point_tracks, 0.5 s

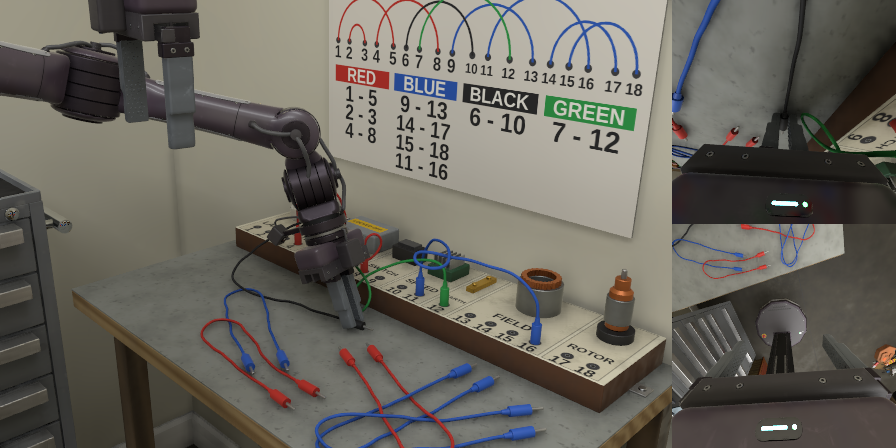R -157 -91 641, 0 94 34, 52 29 -80, 110. L 23 138 1079, 29 95 11, 59 -27 76, 11. Base. Camera 512, 0 -94 -34
0: (144.3, -25.5, 0.600)
1: (133.6, 106.9, 0.693)
2: (182.2, 133.4, 0.589)
10: (326.8, 239.2, 1.066)
11: (356.6, 312.4, 1.091)
12: (344.5, 320.1, 1.068)
base: (0.000, 0.000, 0.000)

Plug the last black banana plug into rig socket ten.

0: (145.4, -25.4, 0.601)
1: (134.5, 106.9, 0.694)
2: (183.1, 133.4, 0.589)
10: (326.9, 220.1, 1.049)
11: (356.8, 294.0, 1.077)
12: (348.2, 299.6, 1.063)
